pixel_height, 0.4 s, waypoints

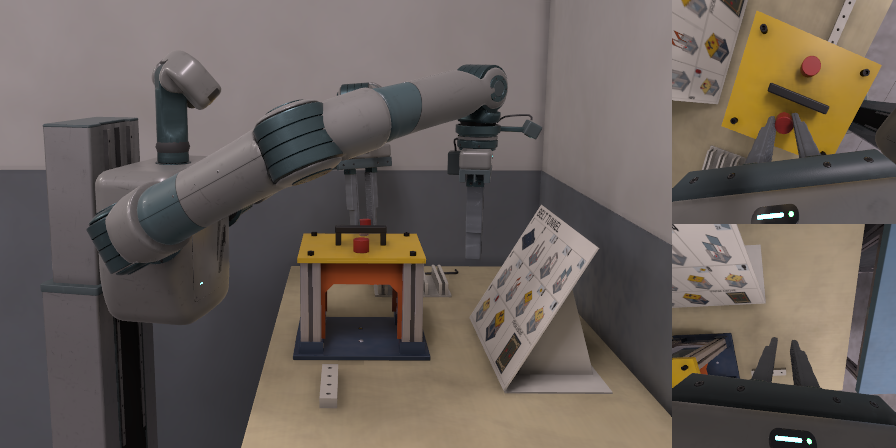R 223 303 1302, 0 100 1, -21 1 -98, 24. L 58 342 1704, 6 99 -10, -87 0 -49, 31. Base. Camera 580, 0 20 98, 100 0 0

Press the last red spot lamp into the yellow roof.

R473248278 L360224236499500500490
